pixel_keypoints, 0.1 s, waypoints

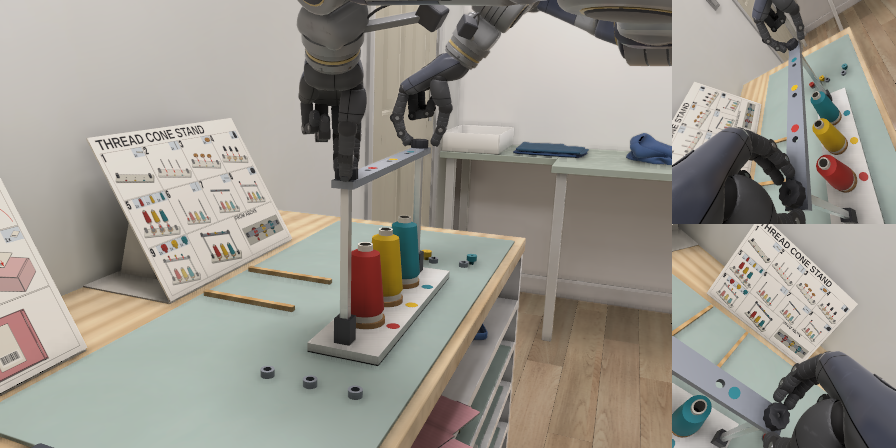R 141 -142 1041, 0 97 25, -92 -10 39, 30, tips 15 24 124, 23 70 125, 7 70 125, -10 40 64, -21 39 58. L 11 -71 764, -1 97 25, -1 25 -97, 32, tips 15 -23 125, 24 -70 126, 7 -70 126, -10 -40 64, -22 -39 58. Base. Camera 372, 0 -97 -25

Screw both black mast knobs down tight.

R586258502599369518568371486t500500500i500500500m500500500r500500500l500500501 L512259502525416507495406497t500500500i501500500m500500500r500500503l500500500 B501500500
